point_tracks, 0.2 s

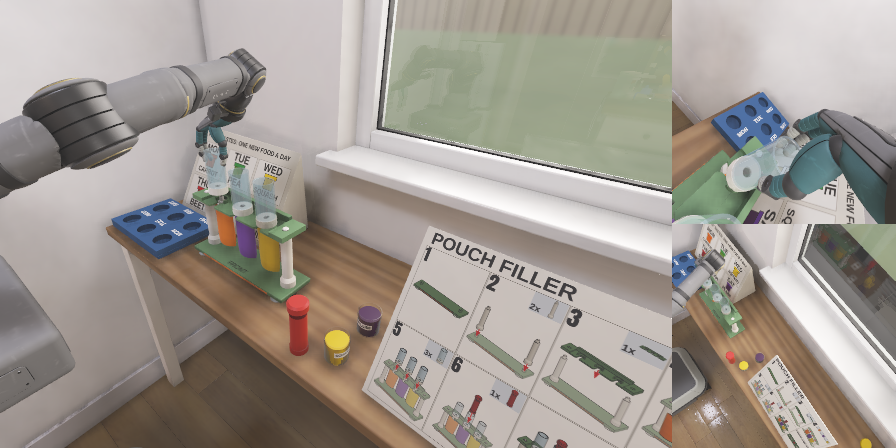R -276 -149 755, -4 86 50, -85 -29 43, 37, tips 13 13 105, 18 64 105, 4 63 106. Base. Camera 532, 4 -86 -51
0: (205.4, 102.3, 0.695)
1: (222.4, 160.2, 0.743)
2: (204.8, 154.9, 0.768)
3: (0.013, 0.013, 0.105)
4: (0.018, 0.064, 0.105)
5: (0.004, 0.063, 0.106)
base: (0.000, 0.000, 0.000)

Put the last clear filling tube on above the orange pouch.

0: (205.6, 103.1, 0.695)
1: (220.6, 160.2, 0.747)
2: (207.5, 156.2, 0.765)
3: (0.015, 0.028, 0.102)
4: (0.018, 0.054, 0.104)
5: (0.004, 0.058, 0.105)
